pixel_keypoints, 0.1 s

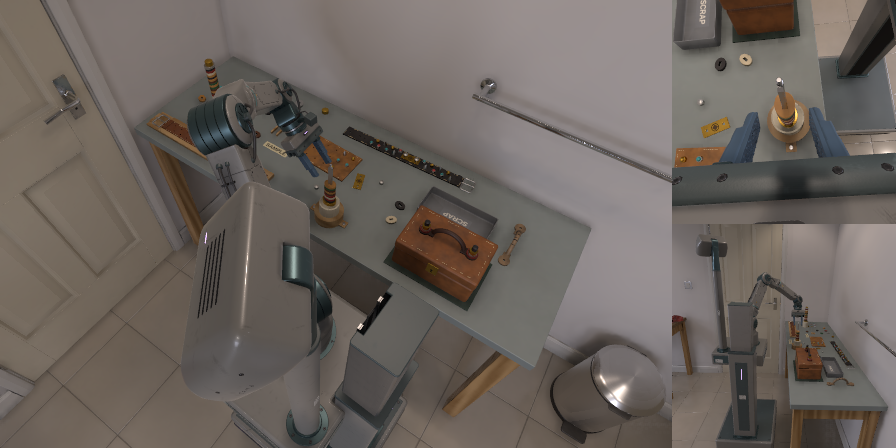R -43 -161 1209, 50 73 46, -56 68 -47, 50. Base. Camera 1118, 3 -57 -82

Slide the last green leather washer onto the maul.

R461359500491401500476424500 B502500500
